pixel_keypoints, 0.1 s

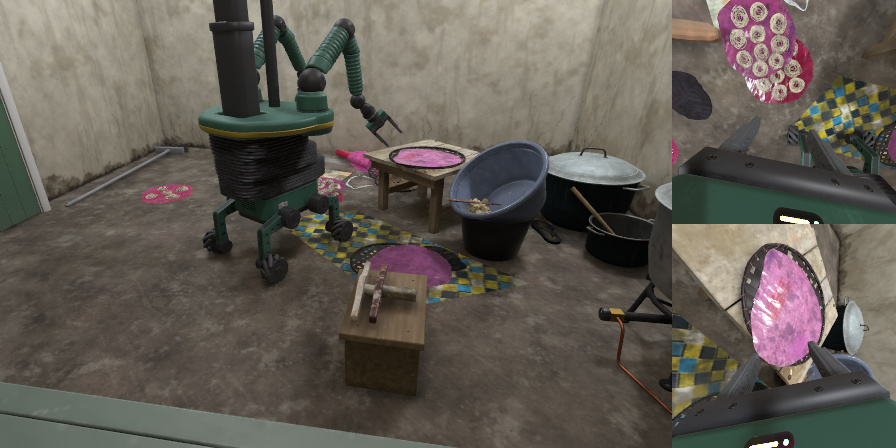R 283 -429 2044, 69 56 45, 68 -72 -16, 80. L -182 -564 2315, -3 92 39, 65 31 -69, 79. Base. Camera 972, -2 -90 -43

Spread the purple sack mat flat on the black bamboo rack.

R542334493549371493564350494 L467316500472351500462347500 B500500500
